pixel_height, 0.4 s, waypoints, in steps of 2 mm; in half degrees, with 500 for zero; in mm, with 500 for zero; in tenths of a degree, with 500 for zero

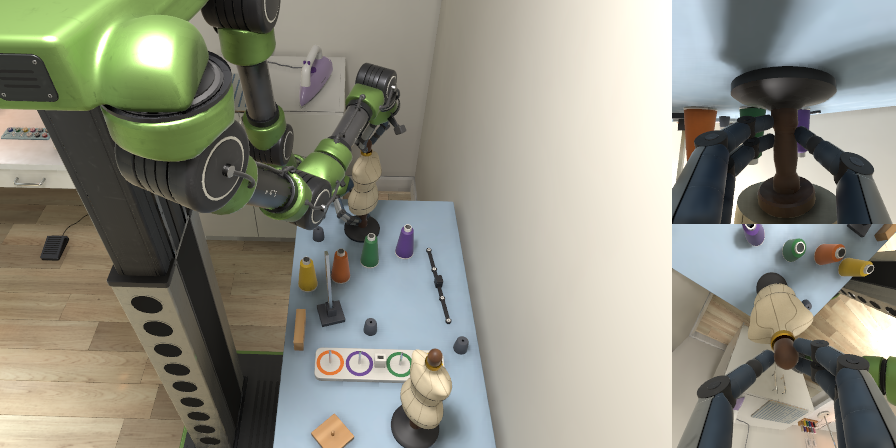R 86 859 1081, -25 96 11, -72 -11 -68, 20, tips 0 -18 146, 12 19 148, -12 18 147. L 78 1147 1084, 57 45 -68, 80 -11 59, 19, tips 0 19 145, 12 -19 145, -12 -15 146. Base. Camera 1977, 0 74 68, 100 0 0

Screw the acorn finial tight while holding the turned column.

R367142559500540499483t500513494i500488495m500491497 L360216415500500500485t500476490i500523490m500517492 B500500500
